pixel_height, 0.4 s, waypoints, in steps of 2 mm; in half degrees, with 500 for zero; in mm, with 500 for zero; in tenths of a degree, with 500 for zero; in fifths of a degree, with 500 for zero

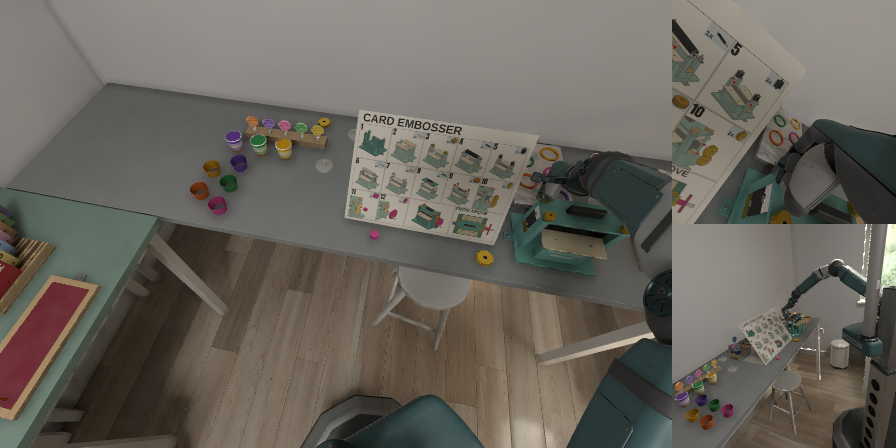R 497 608 458, 0 100 1, 46 -1 89, 0, tips 21 44 80, 17 48 125, 6 44 75. Base. Head 64 58. Camera 1618, 0 85 53, 100 0 0

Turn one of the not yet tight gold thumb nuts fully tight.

R545195505500502500500t500500500i500500500m500500500 B500500501 E500500
